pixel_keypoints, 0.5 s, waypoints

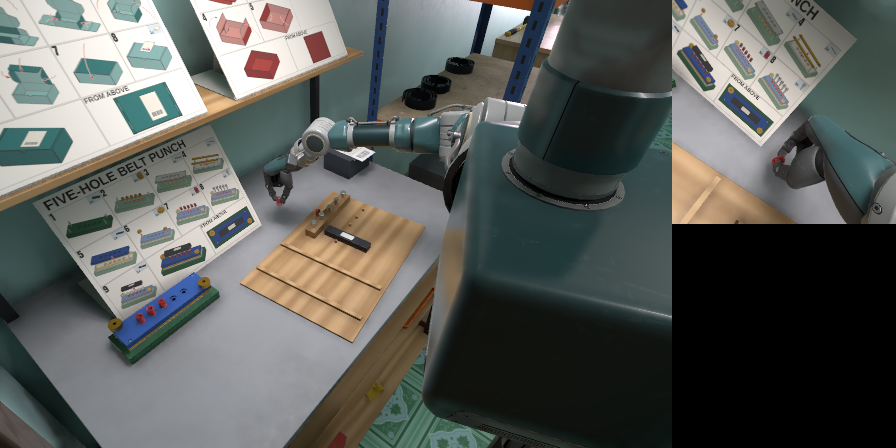R -153 -71 1037, -8 80 59, -90 -31 30, 1, tips 15 34 124, 16 57 126, 7 45 63, -10 43 56, -22 42 51. Base. Camera 736, 3 -75 -66

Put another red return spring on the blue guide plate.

R405427419406494420402491419t502515495i503485494m500500500r500500500l501499500 B500500500
